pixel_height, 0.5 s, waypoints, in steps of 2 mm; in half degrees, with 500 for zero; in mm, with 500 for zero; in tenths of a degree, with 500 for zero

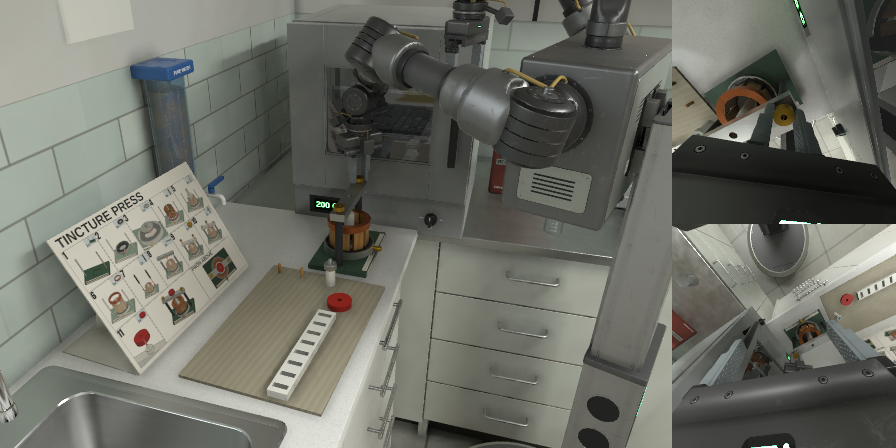R 270 264 1187, 0 100 0, -60 0 -80, 110. L 60 559 1352, 0 100 0, 85 0 52, 27. Base. Camera 1650, 0 46 89, 100 0 0

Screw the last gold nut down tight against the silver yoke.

R462077693500500500500 L358176546500387500515 B500500501
